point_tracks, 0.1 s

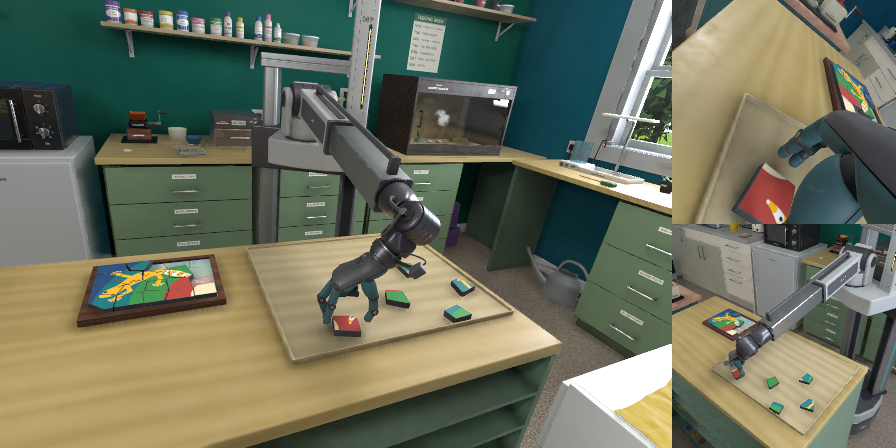R 23 183 740, -10 92 38, -99 -5 -13, 68, tips 15 6 122, 24 89 123, 7 89 123, -9 31 79, -18 32 70. Base. Camera 490, 9 -92 -38
0: (353.2, 261.9, 0.694)
1: (368.1, 315.1, 0.746)
2: (324.3, 314.4, 0.734)
3: (0.015, 0.006, 0.122)
4: (0.024, 0.089, 0.123)
5: (0.007, 0.089, 0.123)
6: (-0.009, 0.031, 0.079)
7: (-0.018, 0.032, 0.070)
base: (0.000, 0.000, 0.000)

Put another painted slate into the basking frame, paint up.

0: (351.5, 267.5, 0.703)
1: (362.9, 319.6, 0.753)
2: (327.3, 319.4, 0.743)
3: (0.015, 0.015, 0.122)
4: (0.024, 0.080, 0.123)
5: (0.007, 0.080, 0.123)
6: (-0.009, 0.031, 0.077)
7: (-0.018, 0.033, 0.071)
